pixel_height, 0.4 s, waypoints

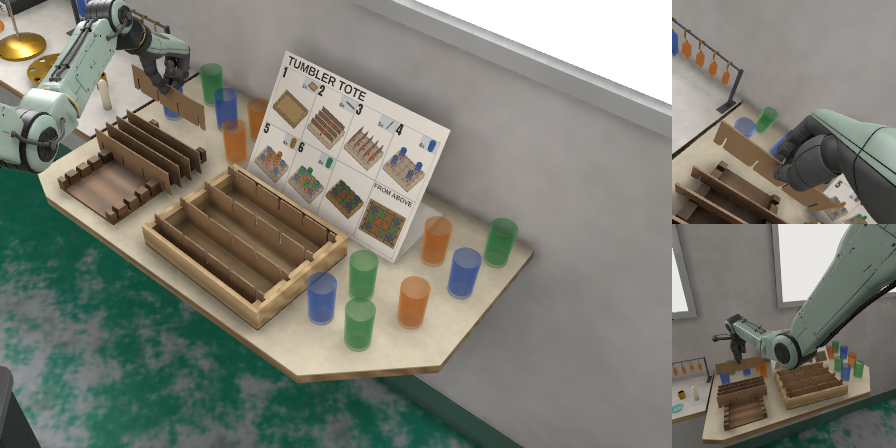R -342 980 1372, 0 100 0, 63 -1 78, 0, tips 19 48 149, 30 66 150, 8 65 150, -13 50 68. Base. Camera 1160, 3 72 70, 100 -3 0

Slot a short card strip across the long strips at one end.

R168086180500502500500t501512496i499495498m500494497r499502499 B500500500
